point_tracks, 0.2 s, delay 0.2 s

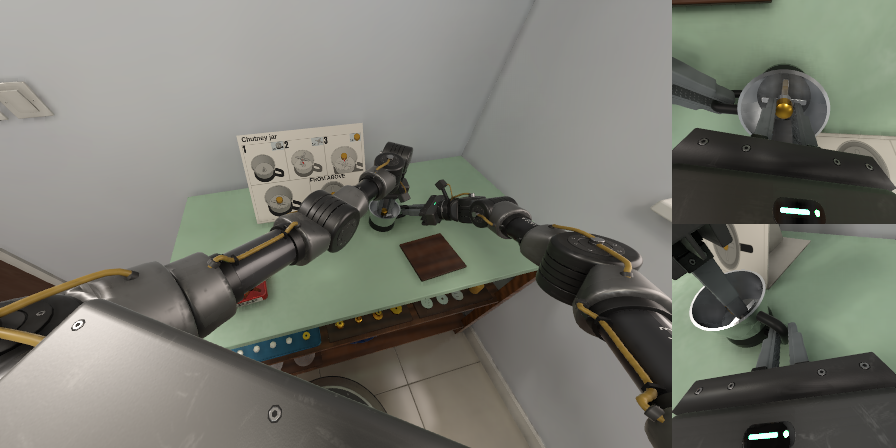R 254 -50 806, -69 -4 72, 59 -61 53, 13. L 167 -48 779, 0 66 75, -100 4 -4, 22. Base. Head 18 49. Camera 620, 0 -66 -75
0: (439.9, 208.8, 0.719)
1: (403.7, 211.8, 0.797)
2: (407.6, 206.5, 0.815)
10: (389.6, 181.7, 0.689)
11: (377.1, 209.4, 0.778)
12: (389.1, 209.0, 0.780)
base: (0.000, 0.000, 0.000)
head: (0.314, 0.854)

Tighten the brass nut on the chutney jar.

0: (439.5, 208.8, 0.719)
1: (404.0, 210.8, 0.800)
2: (406.4, 207.5, 0.811)
10: (389.5, 181.9, 0.689)
11: (381.3, 207.6, 0.785)
12: (385.3, 210.9, 0.774)
